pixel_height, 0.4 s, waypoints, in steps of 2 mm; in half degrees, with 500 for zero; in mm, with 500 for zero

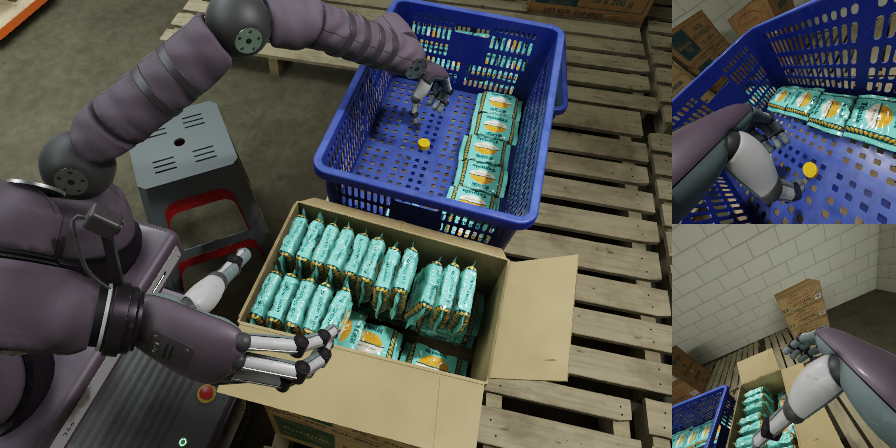R -60 490 254, 58 53 62, 71 4 -70, 114, tips 15 -24 137, 21 109 141, 4 109 141, -13 110 136, -28 111 118. L 212 844 918, 4 99 -12, -80 -4 -60, 56, tips 15 -7 140, 21 -78 140, 4 -78 140, -12 -78 136, -27 -81 121. Camera 1538, 0 82 58, 100 0 0

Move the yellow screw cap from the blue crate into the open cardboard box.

R281294524500500500500 L427126325514497504500t500500500m500500500r500500500l500500500
